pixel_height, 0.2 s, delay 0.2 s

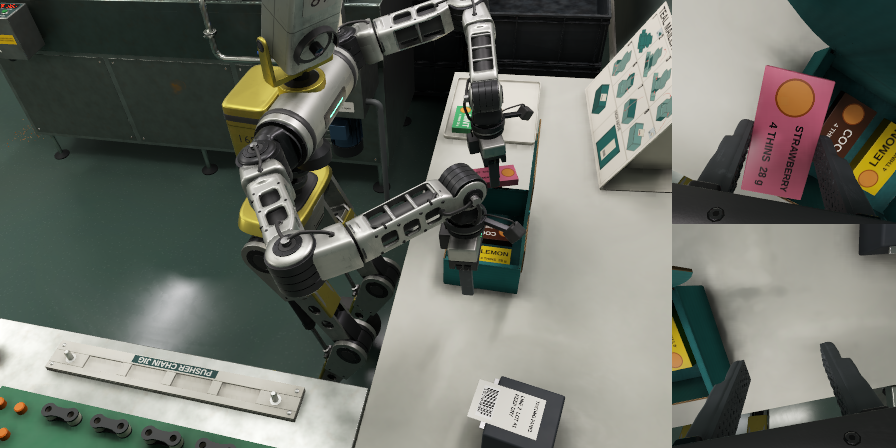R 144 890 743, 9 100 -3, -28 0 -96, 60. L 244 949 1081, 12 99 1, 4 0 -100, 51. Base. Camera 1072, -8 70 71, 99 11 0

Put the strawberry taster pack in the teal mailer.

R469273181 L490195120500523500498 B500500500
